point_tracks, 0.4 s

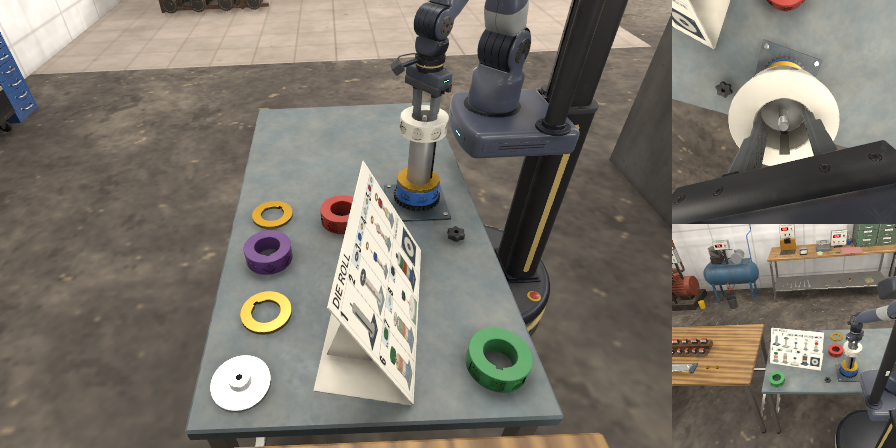R 224 -275 1127, 4 76 65, -59 -51 63, 45. Base. Camera 815, -4 -76 -65
0: (428.2, 67.2, 1.049)
1: (433.1, 118.7, 1.107)
2: (414.6, 109.5, 1.147)
base: (0.000, 0.000, 0.000)

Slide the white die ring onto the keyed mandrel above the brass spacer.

0: (427.6, 69.7, 1.053)
1: (431.2, 120.4, 1.113)
2: (415.3, 112.2, 1.149)
